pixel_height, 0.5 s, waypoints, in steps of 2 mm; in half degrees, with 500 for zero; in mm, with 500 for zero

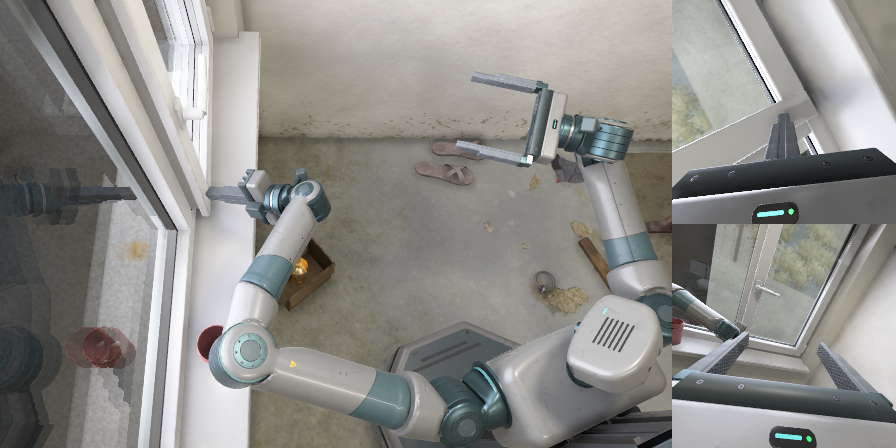R 315 874 575, -96 7 25, 23 -24 94, 128. L -200 1145 511, -84 47 27, 38 87 -33, 0. Camera 2049, 6 93 36, 100 -7 0

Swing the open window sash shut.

R470110588500500500500 L200193453500499501500
